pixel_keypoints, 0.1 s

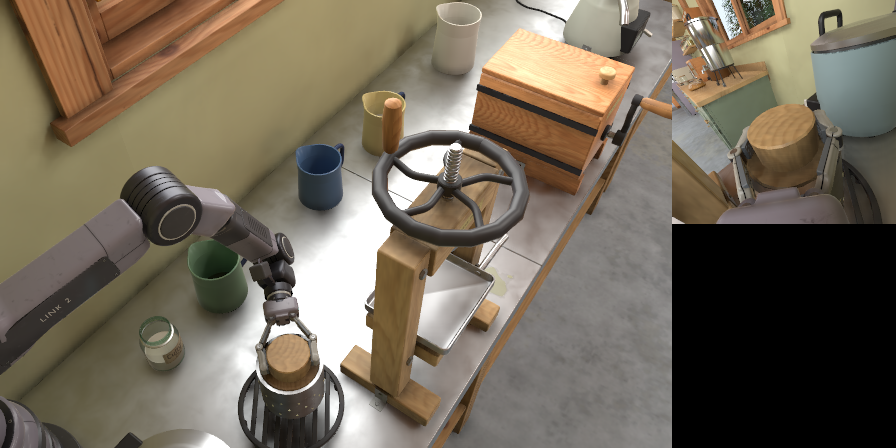R -71 208 934, 19 79 -58, -98 16 -11, 64. Camera 1005, -2 -65 -76

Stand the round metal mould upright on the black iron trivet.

R444619516476715515427726518
